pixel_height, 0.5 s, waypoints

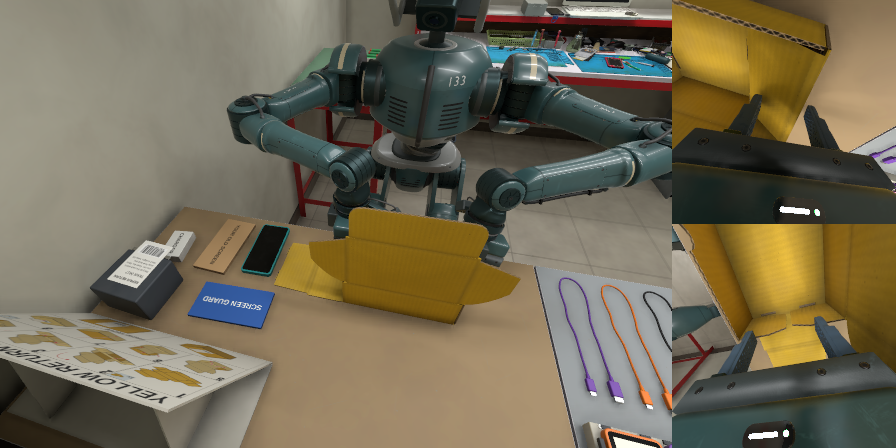R 21 519 439, 0 100 0, -24 0 -97, 81. L 227 542 369, -23 94 -26, 95 16 -26, 60. Base. Camera 606, -2 71 71, 100 2 0

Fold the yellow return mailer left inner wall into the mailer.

R350252074500500500501 L452291044472497489499 B500500500
